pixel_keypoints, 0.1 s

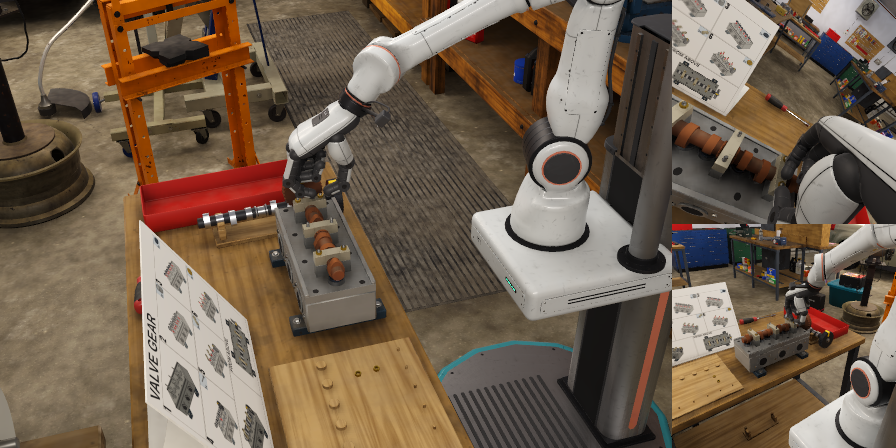R -32 -55 1523, 6 83 56, -99 11 -5, 2, tips 25 50 155, 26 84 157, 9 62 105, -14 57 93, -31 57 83. Base. Camera 958, -5 -83 -56

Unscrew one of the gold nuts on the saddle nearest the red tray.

R480378499488457499480457501t500499500i500499500m500500500r500500501l500500501
